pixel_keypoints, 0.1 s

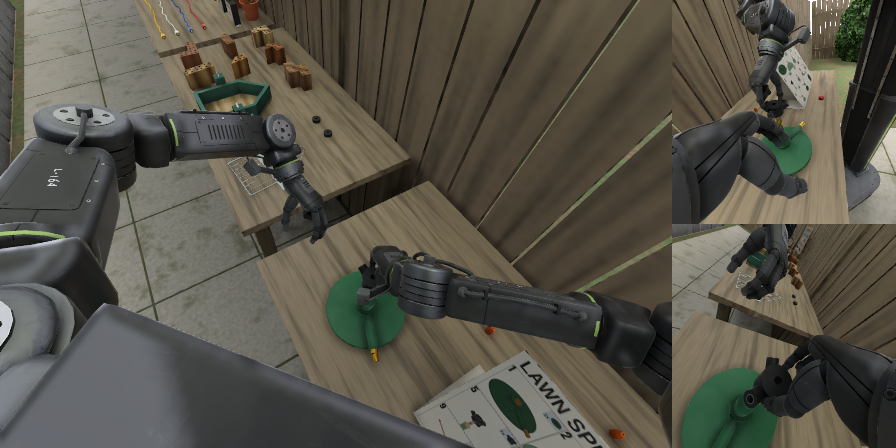R 79 106 616, -13 56 82, -8 -83 55, 23, tips 13 14 104, 13 62 105, 5 37 53, -9 36 47, -18 35 43. L -75 17 643, -21 87 45, -92 -33 22, 53, tips 13 -6 105, 20 -72 105, 5 -72 105, -8 -34 55, -18 -33 50. Base. Camera 770, 0 -55 -83

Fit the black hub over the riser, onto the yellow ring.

R552543535537593537536574522t501514498i502486497m500500500r500500500l500500500 L473432500448501501480520499t501500500i500499500m500500500r500500500l501500500 B500500500
